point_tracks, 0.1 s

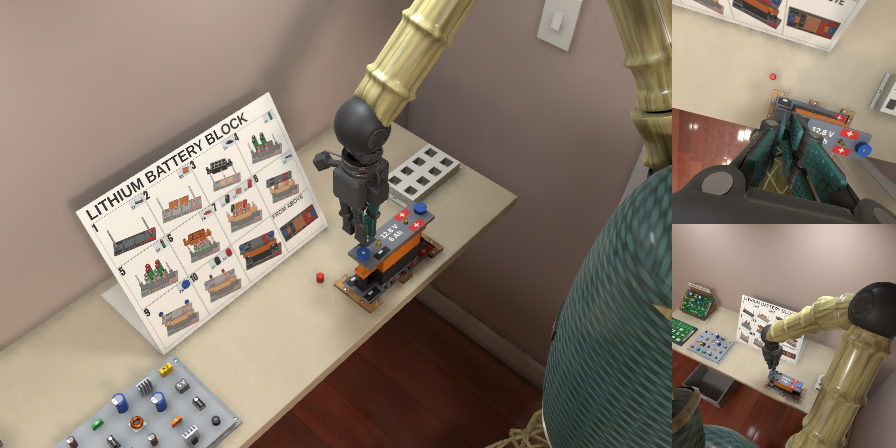R 41 4 1265, 0 66 75, 71 -53 47, 9. Camera 1964, 0 -67 -75
0: (359.9, 176.1, 1.175)
1: (352.5, 229.6, 1.258)
2: (364.1, 220.8, 1.272)

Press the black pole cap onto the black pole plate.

0: (362.9, 181.0, 1.189)
1: (357.6, 232.3, 1.275)
2: (365.5, 226.2, 1.284)
